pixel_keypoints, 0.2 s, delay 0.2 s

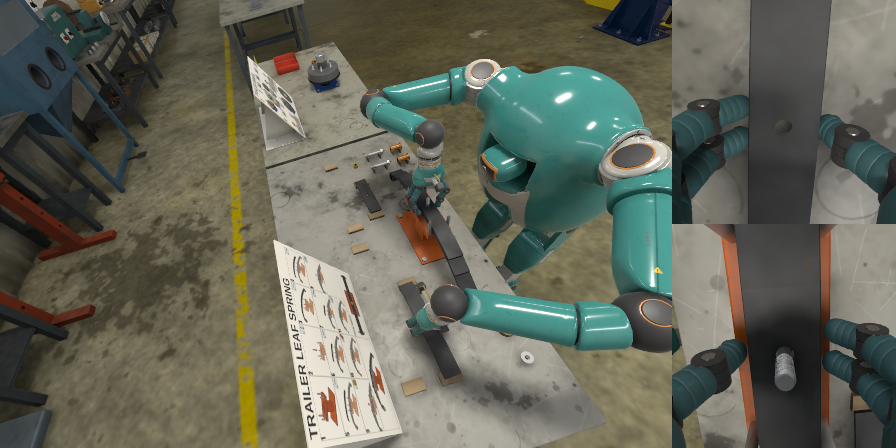R 278 -55 921, 17 73 66, -96 28 -5, 49, tips 0 -33 145, 12 33 146, -12 33 147. L 246 268 817, 8 47 88, 94 -32 8, 40, tips 0 29 146, 12 -28 147, -12 -28 147. Base. Camera 864, -17 -62 -77

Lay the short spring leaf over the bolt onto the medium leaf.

R591422500601466500578476500t500496500i500502500m500502500 L599633498597642497582651499t500465483i500529491m500528489 B500500500
